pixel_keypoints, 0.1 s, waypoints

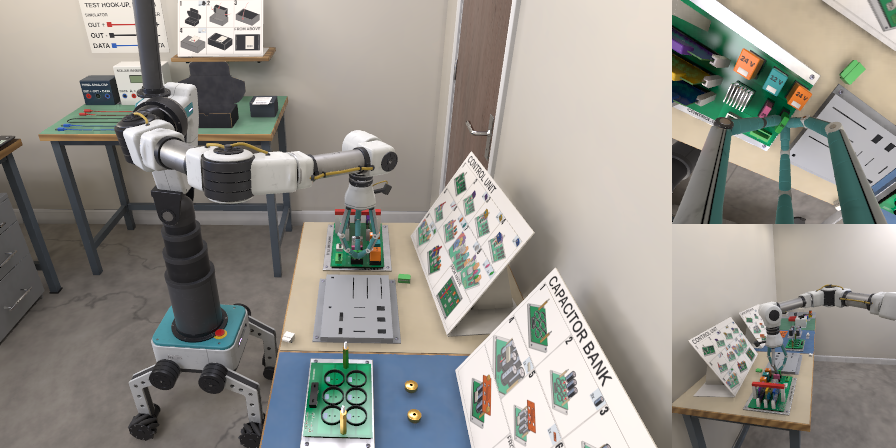R 58 78 1347, -2 88 47, 0 47 -88, 2, tips 0 -10 197, 2 5 198, -4 5 197. Base. Camera 799, -2 -86 -51

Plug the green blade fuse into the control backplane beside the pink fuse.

R522491507519539525521564486t500535483i458472470m539475474 B500500500
